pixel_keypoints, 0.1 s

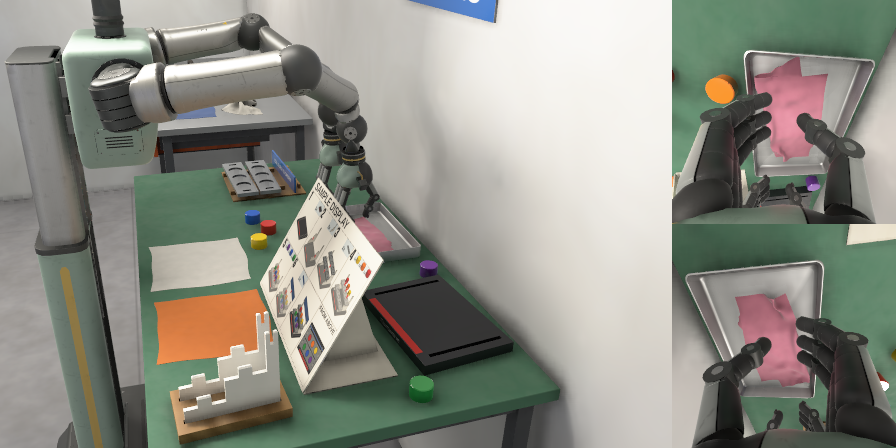R 56 -27 1661, 7 89 45, -96 19 -23, 29, tips 0 -24 145, 23 22 147, 0 23 146, -23 23 146. L 9 -95 1798, 8 89 45, 95 -20 22, 29, tips 0 24 145, 23 -22 147, 0 -22 147, -23 -22 147. Base. Camera 1617, 1 -90 -43

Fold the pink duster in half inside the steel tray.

R520423502533484502512489501t500498500i500502500m500502500r500502500 L501392503513449504494453503t500502500i500498500m500498500r500498500 B500500500
